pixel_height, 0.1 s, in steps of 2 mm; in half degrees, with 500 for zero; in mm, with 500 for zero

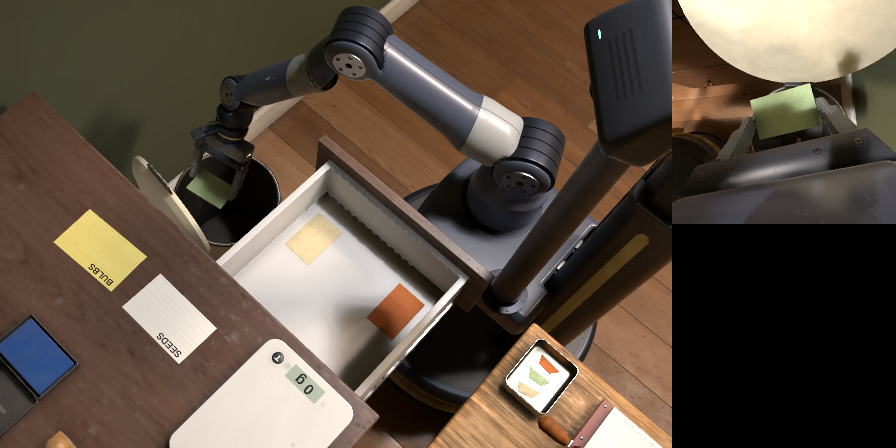R -159 1418 763, -28 85 -45, -85 0 53, 89. Camera 1897, 7 90 43, 100 -7 0

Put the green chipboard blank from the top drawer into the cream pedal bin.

R214192214500506500494
